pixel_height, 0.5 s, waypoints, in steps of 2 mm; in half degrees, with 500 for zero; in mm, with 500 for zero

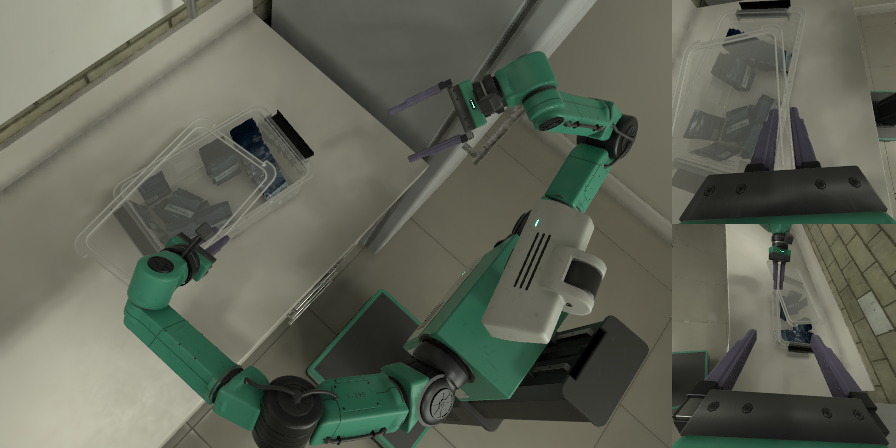R 246 778 470, -80 56 -22, -48 -38 79, 80. L -88 977 323, 33 74 58, 81 9 -58, 17. Camera 2008, 14 93 34, 99 -15 0

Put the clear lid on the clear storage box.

R404133615 L235219517501521499483
